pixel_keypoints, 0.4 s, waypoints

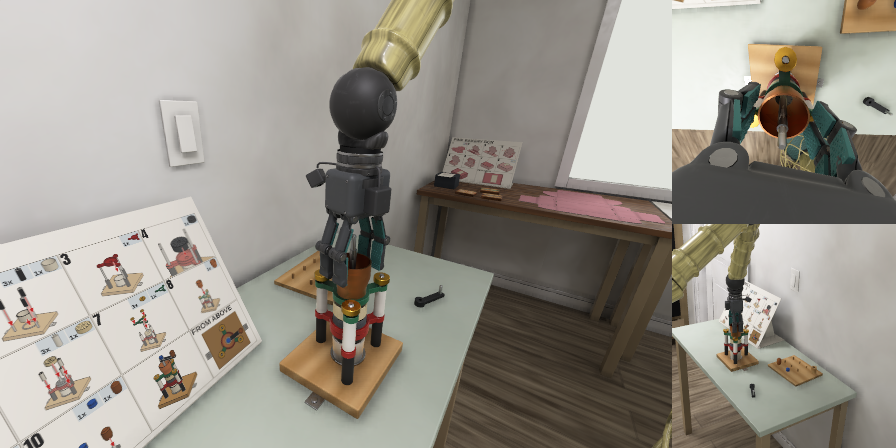R 26 62 478, -4 93 35, 75 -21 63, 68. Base. Camera 423, 3 -94 -35

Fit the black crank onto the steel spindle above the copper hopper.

R531361463507493462542476470 B500500500
